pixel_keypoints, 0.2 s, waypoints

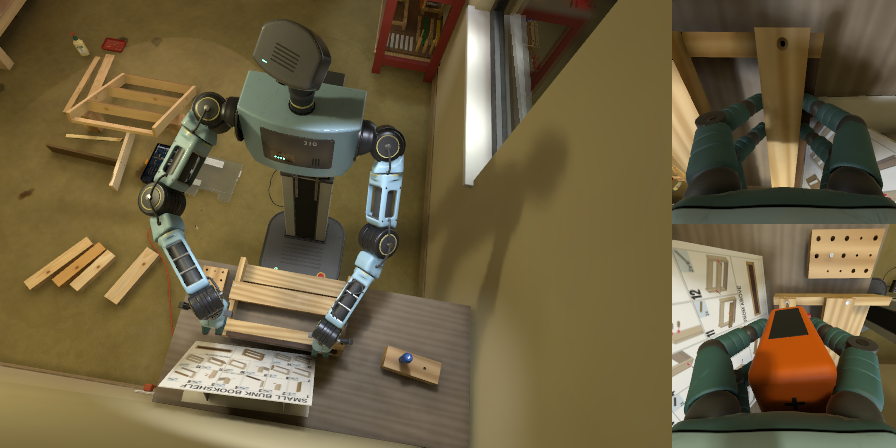R -353 282 1164, -14 40 91, 14 -90 41, 35, tips 19 -21 128, 19 30 130, -19 -2 121, -19 -12 127. L -48 396 1315, -10 38 92, -16 91 -39, 30, tips 19 22 130, 19 -25 130, -19 -24 130, -19 22 130. Base. Camera 1441, 8 -40 -91

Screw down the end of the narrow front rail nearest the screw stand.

R376628512381649514385630508t500536478i500440454m500475476r500541463 L487667500484682501485666497t499461478i499555448m499555446r499447453 B500500500
